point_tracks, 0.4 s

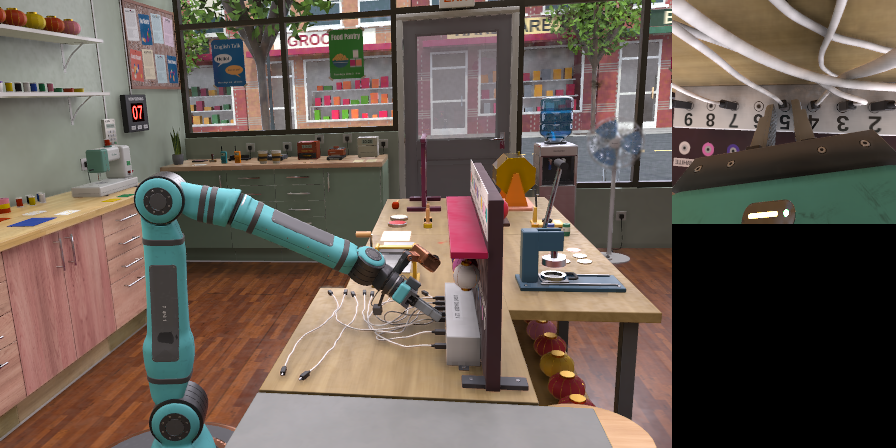R 260 238 1496, 81 57 -14, 18 -1 98, 22. Camera 611, -4 -98 -22
0: (397.1, 287.5, 1.512)
1: (435.2, 315.8, 1.475)
2: (435.3, 313.1, 1.516)

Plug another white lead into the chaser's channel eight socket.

0: (394.6, 285.9, 1.513)
1: (432.7, 314.2, 1.475)
2: (432.9, 311.5, 1.517)
